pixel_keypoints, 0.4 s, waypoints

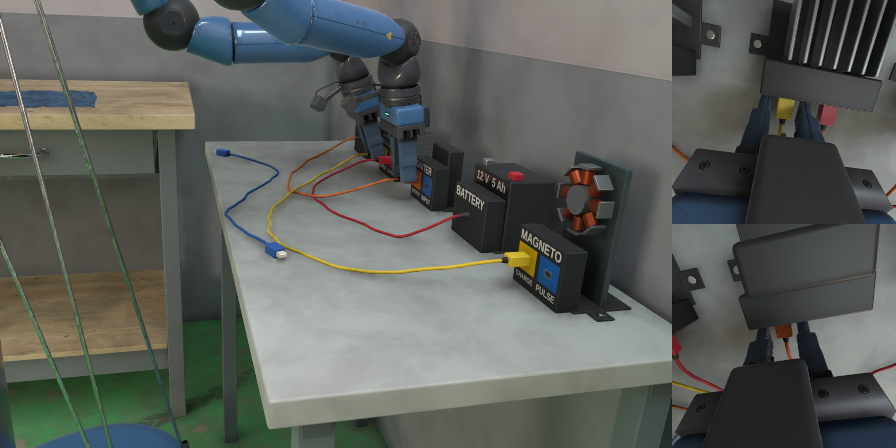R 121 -92 1118, 9 93 36, 24 33 -91, 30. L 79 -152 1294, 28 88 39, 24 32 -92, 30. Base. Camera 1162, 4 -94 -33

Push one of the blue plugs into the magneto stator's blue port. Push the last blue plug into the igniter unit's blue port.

R541295468544396466550406463 L510280491529369493519362492 B501500500
